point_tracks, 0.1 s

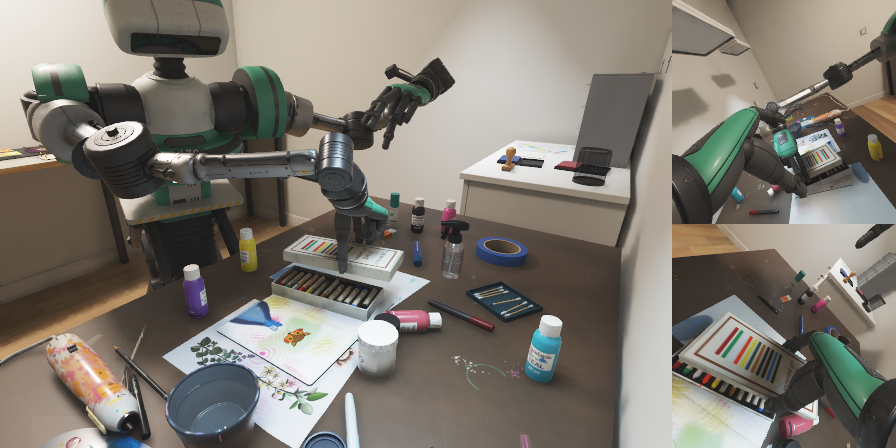R 33 55 682, 1 93 38, 44 -34 83, 86, tips 15 -1 125, 24 100 126, 6 99 126, -10 43 56, -22 41 51. L 86 -183 744, -46 89 1, 38 19 91, 96, tips 15 12 123, 24 -106 124, 6 -107 125, -10 -40 66, -21 -39 60. Base. Camera 406, 0 -93 -37
0: (353.8, 190.6, 0.637)
1: (340.6, 265.5, 0.638)
2: (363.8, 242.1, 0.726)
3: (0.015, -0.001, 0.125)
4: (0.024, 0.100, 0.126)
5: (0.006, 0.099, 0.126)
6: (-0.010, 0.043, 0.056)
7: (-0.022, 0.041, 0.051)
10: (405.9, 78.9, 0.742)
11: (385.4, 143.1, 0.796)
12: (369.5, 119.4, 0.691)
13: (0.015, 0.012, 0.123)
14: (0.024, -0.106, 0.124)
15: (0.006, -0.107, 0.125)
16: (-0.010, -0.040, 0.066)
17: (-0.021, -0.039, 0.060)
base: (0.000, 0.000, 0.000)

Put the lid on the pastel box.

0: (353.6, 198.7, 0.642)
1: (342.5, 271.1, 0.650)
2: (362.3, 250.3, 0.725)
3: (0.015, 0.009, 0.126)
4: (0.023, 0.097, 0.127)
5: (0.006, 0.093, 0.126)
6: (-0.010, 0.042, 0.057)
7: (-0.021, 0.041, 0.052)
10: (405.7, 79.0, 0.742)
11: (385.2, 143.2, 0.796)
12: (369.3, 119.5, 0.691)
